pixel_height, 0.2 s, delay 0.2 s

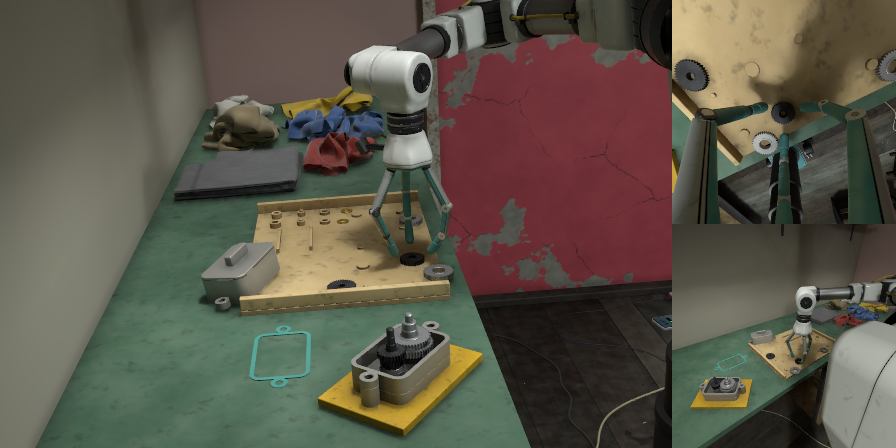R 85 568 1310, 0 100 0, 86 0 52, 56, tips 0 -35 199, 30 17 199, -30 18 199. Base. Camera 608, -3 37 93, 100 8 0

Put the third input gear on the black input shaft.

R410249031500500500500t500500500i500500500m500500500 B500500500
